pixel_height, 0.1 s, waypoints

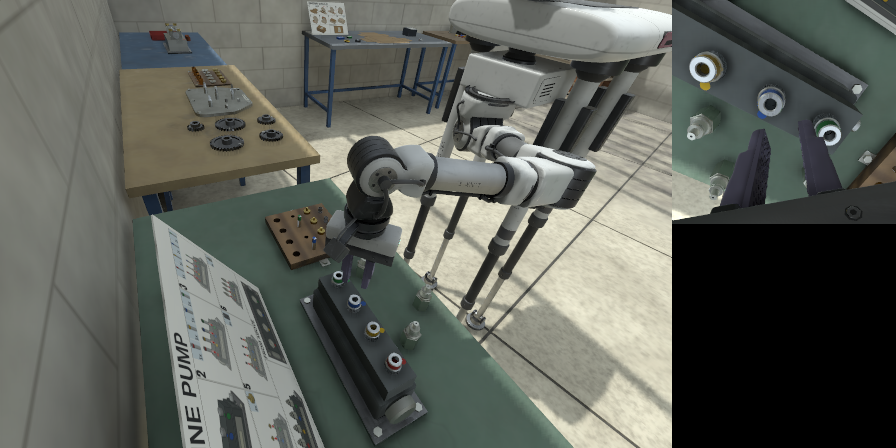R 70 430 373, 1 100 -1, -94 1 34, 24. Base. Camera 596, 5 64 77, 100 -8 0

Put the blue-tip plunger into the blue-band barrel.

R349266162501500500500
